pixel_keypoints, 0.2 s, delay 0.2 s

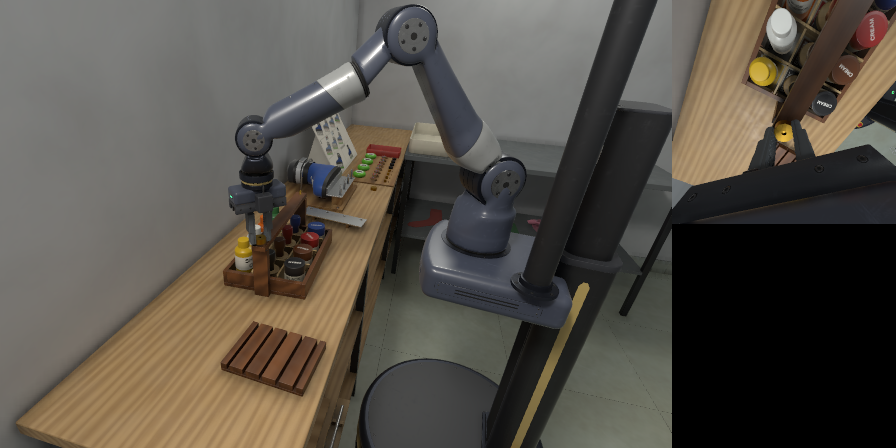R -169 27 825, -5 89 45, 85 -20 49, 24. Base. Camera 564, 5 -89 -45

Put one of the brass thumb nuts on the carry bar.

R421442500419516516428519484 B500500500
